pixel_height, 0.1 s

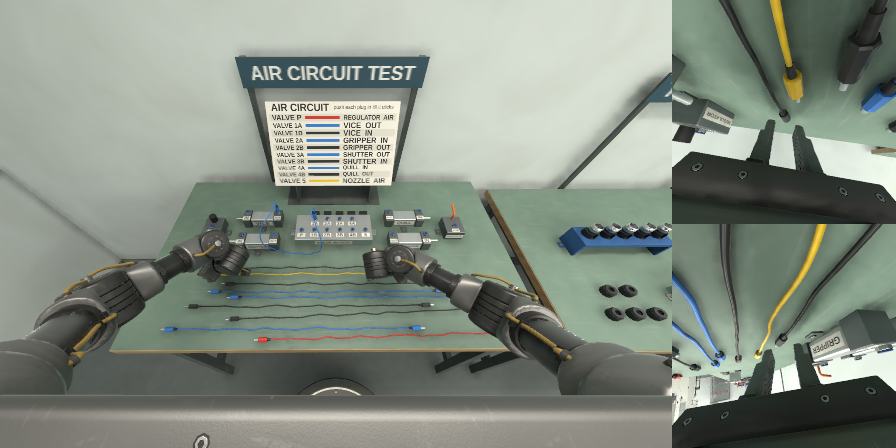R 254 741 411, 67 64 37, -48 0 88, 28. L -443 741 407, -71 64 28, -36 0 -93, 26. Base. Head 0 52. Camera 778, 0 78 62, 100 0 0

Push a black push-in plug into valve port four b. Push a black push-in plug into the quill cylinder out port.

R412262027500498500500 L204265022500499500500 B500500500
